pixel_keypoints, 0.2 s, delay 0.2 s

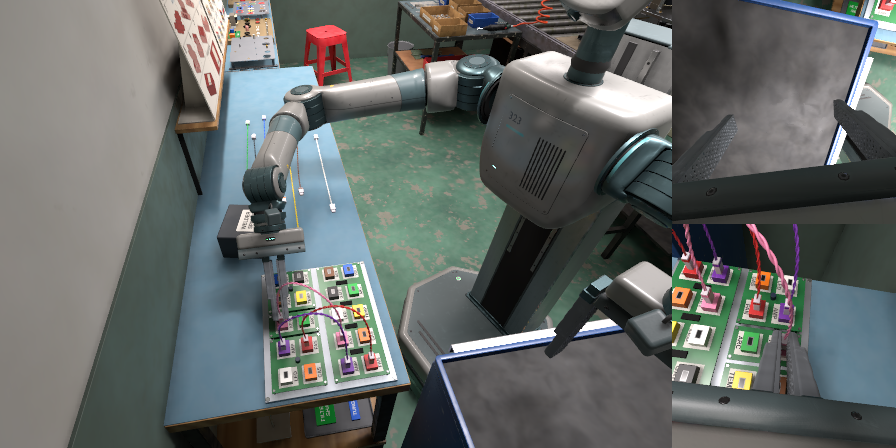R -112 179 755, 12 99 4, -99 12 -12, 8. L 313 199 431, 1 72 70, -47 -61 63, 128. Base. Camera 1509, -1 -72 -70

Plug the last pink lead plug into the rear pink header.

R438550507450636509440638510 L833681499715677500836851500 B500500500
